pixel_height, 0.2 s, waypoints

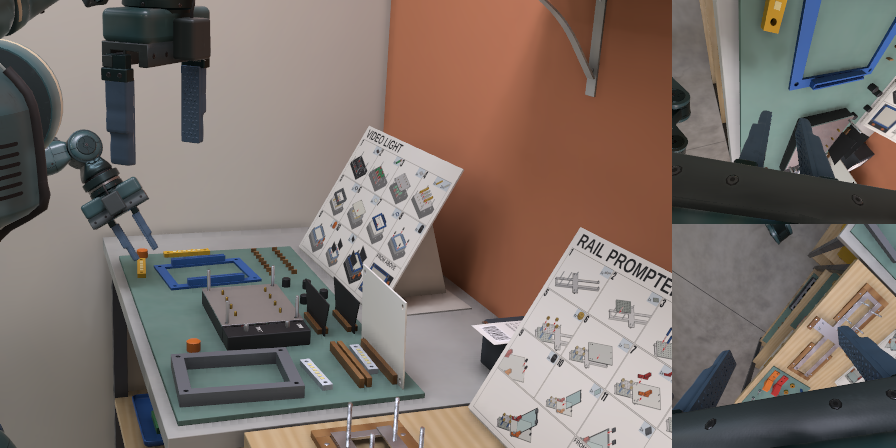R -156 176 869, 0 100 0, 37 0 93, 110. L -326 533 1636, 54 82 -16, 83 -50 26, 27. Base. Camera 620, 1 28 96, 100 -4 0

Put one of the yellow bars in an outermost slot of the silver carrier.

R159139444 L141244078490506523500 B500500500
